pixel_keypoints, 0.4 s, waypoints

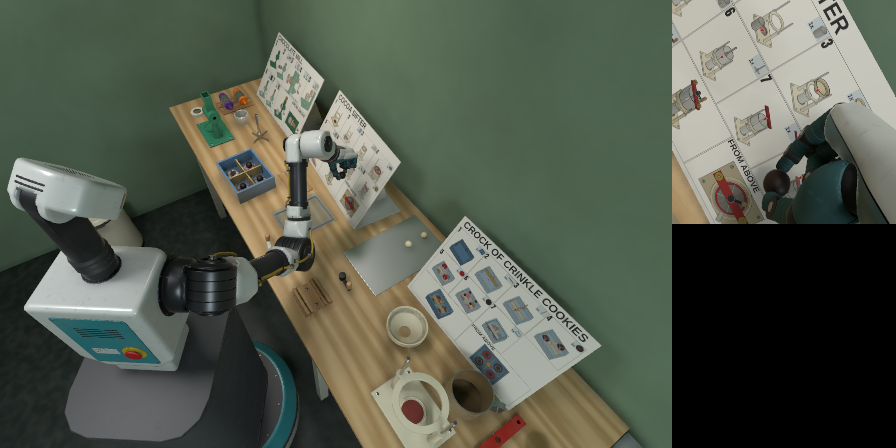R 18 -165 1226, 11 65 75, 57 -66 49, 9, tips 15 31 124, 15 66 125, 6 44 67, -10 41 60, -21 40 54. Base. Camera 1072, 0 -60 -80

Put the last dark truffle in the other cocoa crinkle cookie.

R468360558473404559474398556t501505498i501494498m500500500r500500500l500500500 B500500500
